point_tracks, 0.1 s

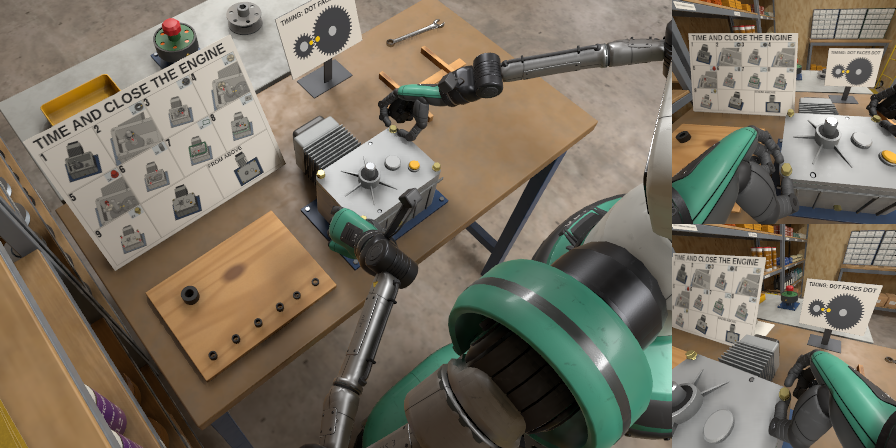R 116 -186 1179, -42 75 51, -68 -63 37, 11, tips 18 28 106, 17 66 108, 7 43 74, -10 40 66, -22 39 60. L 51 -2 1072, 27 -3 96, 88 42 -24, 11, tips 18 -28 107, 18 -65 107, 6 -44 74, -10 -40 66, -22 -39 60. Base. Camera 1926, 0 -50 -87
0: (420.5, 80.0, 1.118)
1: (397.1, 136.0, 1.173)
2: (386.1, 127.3, 1.185)
3: (0.018, 0.028, 0.106)
4: (0.017, 0.066, 0.108)
5: (0.007, 0.043, 0.074)
6: (-0.010, 0.040, 0.066)
7: (-0.022, 0.039, 0.060)
10: (345.8, 223.5, 0.956)
11: (369.8, 225.3, 1.068)
12: (354.8, 218.3, 1.075)
13: (0.018, -0.028, 0.107)
14: (0.018, -0.065, 0.107)
15: (0.006, -0.044, 0.074)
16: (-0.010, -0.040, 0.066)
17: (-0.022, -0.039, 0.060)
base: (0.000, 0.000, 0.000)

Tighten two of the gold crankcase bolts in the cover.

0: (419.6, 78.4, 1.118)
1: (397.3, 135.0, 1.173)
2: (385.8, 126.4, 1.185)
3: (0.017, 0.028, 0.106)
7: (-0.021, 0.039, 0.060)
10: (347.6, 225.0, 0.957)
11: (369.9, 225.7, 1.070)
12: (354.6, 219.3, 1.077)
14: (0.017, -0.066, 0.108)
17: (-0.021, -0.039, 0.060)
